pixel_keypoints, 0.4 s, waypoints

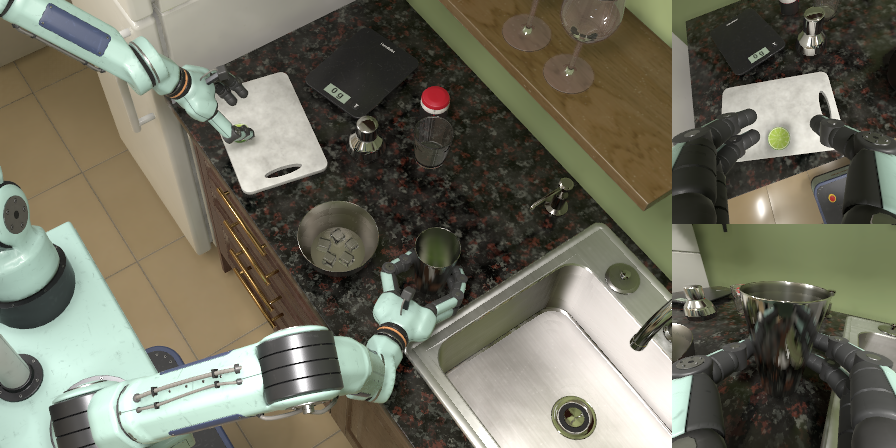R 184 87 1639, 46 -61 65, 88 42 -23, 66, tips 0 -47 176, 15 42 178, -15 40 178. L -194 -223 1747, 54 20 82, 29 87 -40, 68, tips 0 46 176, 15 -45 178, -15 -45 178. Camera 1533, 1 -50 -87

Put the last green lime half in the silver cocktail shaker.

R570630500579554499613578501t500509499i500491499m500493499 L358310514402364514390308514t500500500i500500500m500500500
